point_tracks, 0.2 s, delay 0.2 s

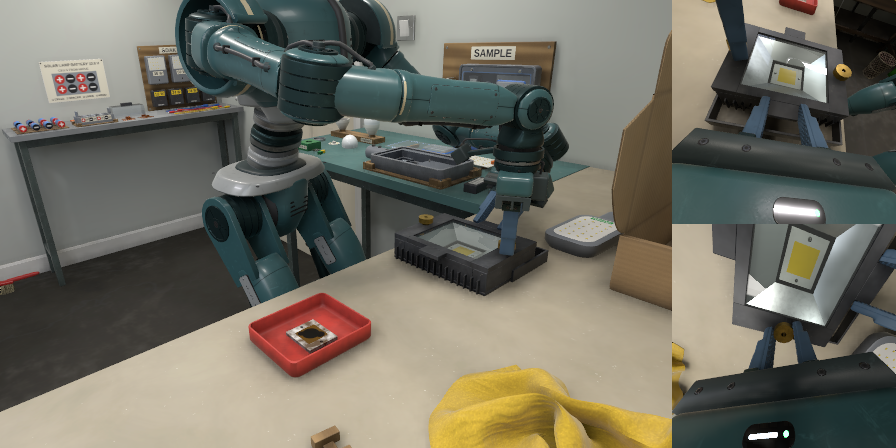R 270 29 737, 3 93 37, 36 -35 87, 26. L 282 -2 850, -61 74 -27, -64 -26 72, 39. Base. Camera 375, -3 -93 -37
0: (515.3, 167.1, 0.693)
1: (506.1, 247.2, 0.717)
2: (507.3, 235.9, 0.757)
10: (523.7, 174.6, 0.883)
11: (476.5, 217.8, 0.871)
12: (505.4, 226.3, 0.829)
base: (0.000, 0.000, 0.000)

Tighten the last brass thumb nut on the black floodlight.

0: (515.7, 167.2, 0.692)
1: (501.5, 242.5, 0.734)
2: (513.0, 241.1, 0.738)
10: (523.1, 175.3, 0.883)
11: (485.3, 221.2, 0.857)
12: (495.1, 224.1, 0.843)
